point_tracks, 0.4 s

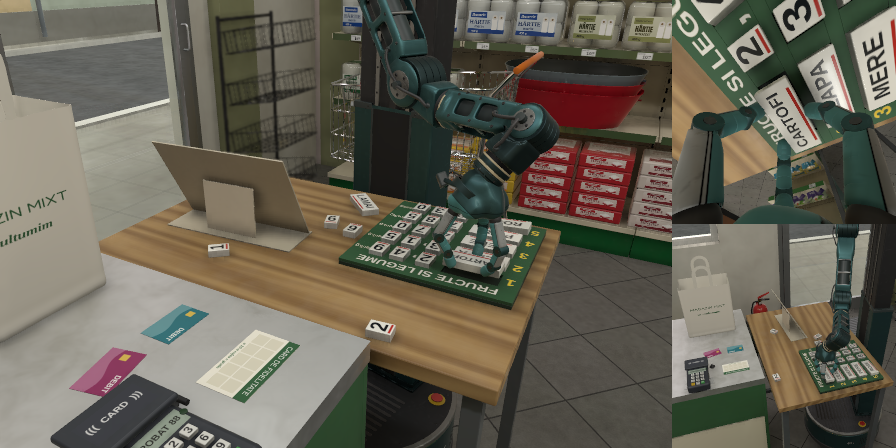R 235 62 948, 0 91 42, 100 0 2, 53, tips 0 -34 152, 31 18 153, -30 17 152. Base. Camera 500, 0 -91 -42
0: (478.3, 194.4, 0.898)
1: (449.5, 258.8, 0.948)
2: (491.4, 258.6, 0.949)
3: (0.000, -0.034, 0.152)
4: (0.031, 0.018, 0.153)
5: (-0.030, 0.017, 0.152)
base: (0.000, 0.000, 0.000)

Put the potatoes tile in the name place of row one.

0: (478.3, 195.6, 0.899)
1: (453.9, 259.8, 0.949)
2: (487.2, 259.6, 0.950)
3: (0.000, -0.032, 0.153)
4: (0.025, 0.014, 0.151)
5: (-0.027, 0.015, 0.151)
